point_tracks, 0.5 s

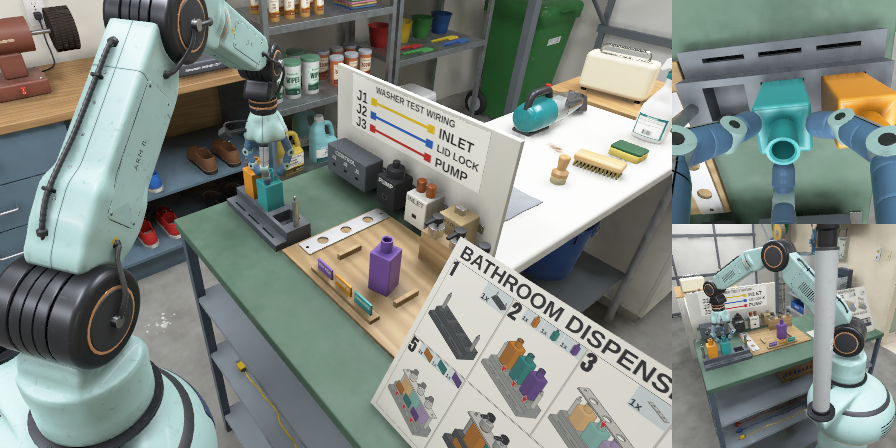R -154 -117 1103, -1 82 57, -1 -57 82, 38, tips 0 -27 146, 23 13 146, -24 13 146. Base. Camera 679, 1 -81 -59
0: (263.7, 122.4, 1.034)
1: (266.1, 178.1, 1.079)
2: (268.7, 165.8, 1.126)
3: (0.000, -0.027, 0.146)
4: (0.023, 0.013, 0.146)
5: (-0.024, 0.013, 0.146)
base: (0.000, 0.000, 0.000)

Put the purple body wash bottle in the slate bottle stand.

0: (271.0, 107.9, 0.994)
1: (273.4, 166.5, 1.039)
2: (275.4, 154.0, 1.087)
4: (0.024, 0.013, 0.146)
